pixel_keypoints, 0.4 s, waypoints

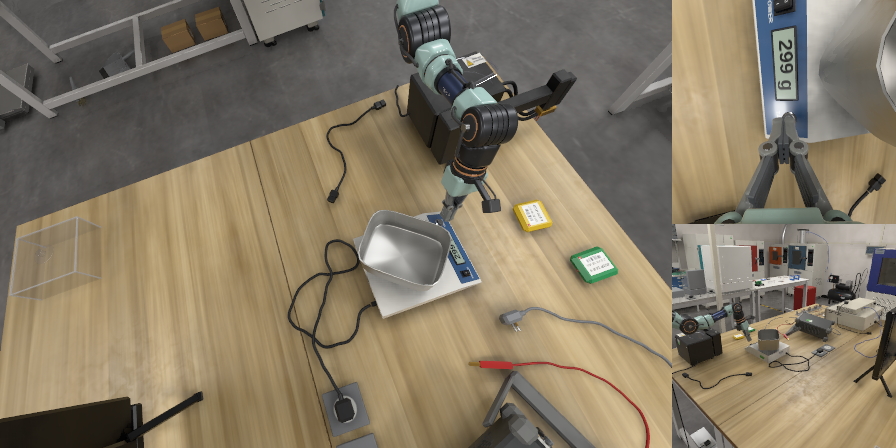R 263 -24 717, -2 64 77, -95 23 -22, 0. Base. Camera 766, -14 -38 -91

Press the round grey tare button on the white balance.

R621438533609492528601495529
